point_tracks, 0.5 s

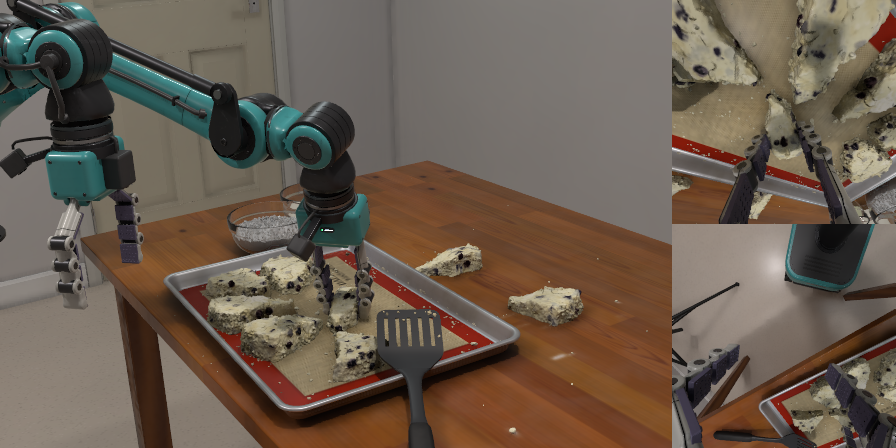R -258 67 981, 5 94 34, 25 -34 91, 116. L 14 105 1191, 13 82 55, -95 -6 31, 37. Camera 528, -5 -94 -34
0: (89.3, 180.4, 0.941)
1: (73.4, 308.6, 0.920)
2: (133.0, 259.8, 1.043)
10: (333.8, 227.6, 1.124)
11: (325.3, 298.1, 1.199)
12: (365.2, 301.7, 1.182)

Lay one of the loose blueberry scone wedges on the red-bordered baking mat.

0: (89.1, 180.5, 0.941)
1: (73.3, 308.7, 0.920)
2: (132.9, 260.0, 1.043)
10: (333.8, 227.4, 1.124)
11: (325.4, 297.9, 1.199)
12: (365.0, 301.5, 1.182)
